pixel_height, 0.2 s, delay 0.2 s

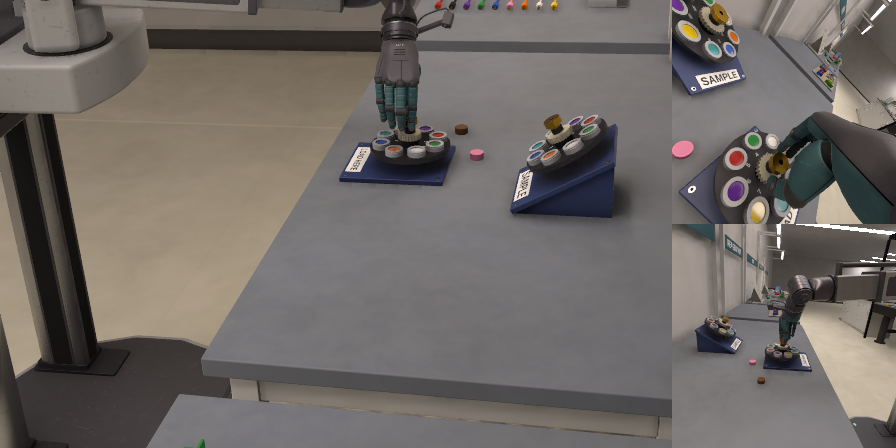R 81 737 1856, -1 100 0, -9 0 -100, 36, tips 15 21 122, 21 72 123, 4 72 123, -12 71 119, -27 71 107. Base. Camera 831, -3 45 89, 100 7 0

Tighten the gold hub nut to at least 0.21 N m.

R408117095501393500499t501501500i500500500m500500500r500502500l500500500 B500500500
